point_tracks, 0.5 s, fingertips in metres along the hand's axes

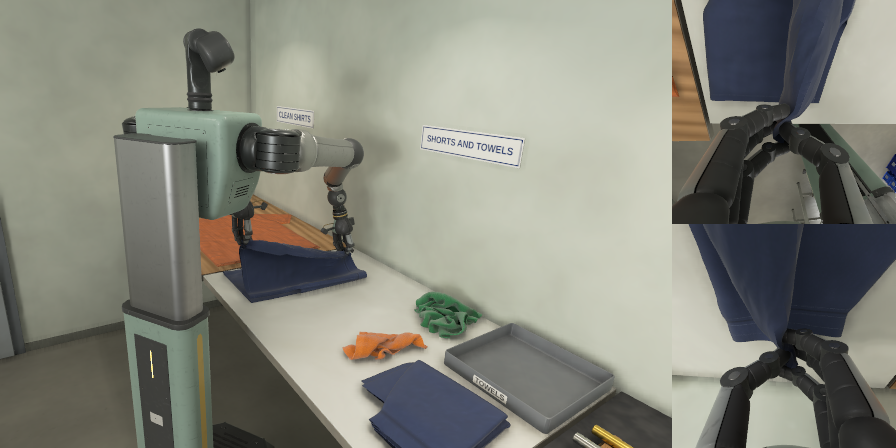R 45 113 1780, 17 94 29, -56 -15 81, 0, tips 0 -2 141, 23 3 144, 0 16 148, -23 -4 142. L -326 59 1561, 2 98 21, 56 16 -82, 0, tips 0 4 142, 23 -2 144, 0 -14 148, -23 4 141. Base. Camera 722, 5 -95 -30
0: (340.9, 222.9, 1.745)
1: (347.4, 251.0, 1.772)
2: (344.5, 250.0, 1.788)
3 thumb: (0.000, -0.002, 0.141)
4 index: (0.023, 0.003, 0.144)
5 middle: (0.000, 0.016, 0.148)
6 ring: (-0.023, -0.004, 0.142)
10: (242.0, 206.6, 1.537)
11: (245.3, 240.1, 1.553)
12: (243.1, 239.0, 1.570)
13 thumb: (0.000, 0.004, 0.142)
14 index: (0.023, -0.002, 0.144)
15 middle: (0.000, -0.014, 0.148)
16 ring: (-0.023, 0.004, 0.141)
base: (0.000, 0.000, 0.000)

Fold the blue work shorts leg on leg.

0: (338.8, 224.8, 1.755)
1: (346.2, 252.6, 1.779)
2: (343.4, 251.8, 1.796)
3 thumb: (0.000, 0.014, 0.132)
4 index: (0.023, -0.004, 0.141)
5 middle: (0.000, -0.004, 0.140)
6 ring: (-0.023, -0.004, 0.141)
10: (237.2, 212.5, 1.578)
11: (240.9, 245.1, 1.592)
12: (238.9, 244.2, 1.608)
13 thumb: (0.000, -0.012, 0.133)
14 index: (0.023, 0.005, 0.141)
15 middle: (0.000, 0.005, 0.140)
